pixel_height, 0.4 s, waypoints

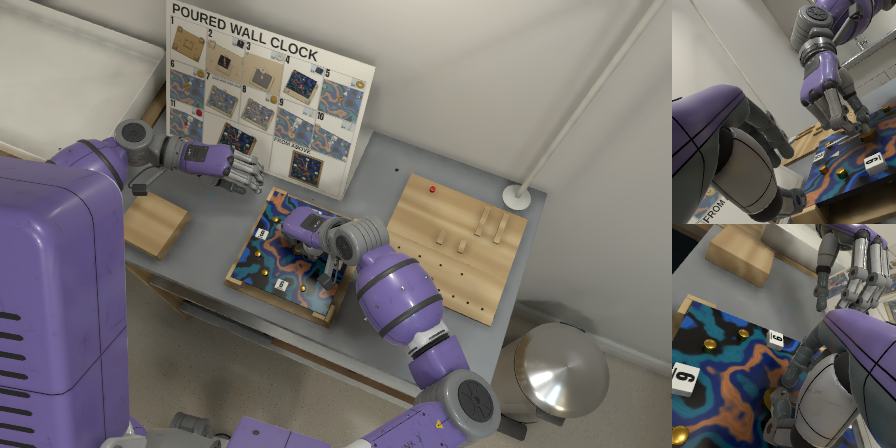R -69 987 365, -12 99 2, -77 -10 63, 6, tips 18 31 107, 18 59 108, 7 45 63, -10 43 56. L -167 943 469, 63 77 -11, -75 64 13, 30, tips 15 -24 124, 21 -70 126, 4 -69 126, -12 -70 122. Base. Camera 1033, 0 92 38, 100 0 0

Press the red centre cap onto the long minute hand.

R309236064499510500505t499498500i499506500m500498509r501497508 L247187090500500500500t500501500i500500499m500501500r500501500 B500500500
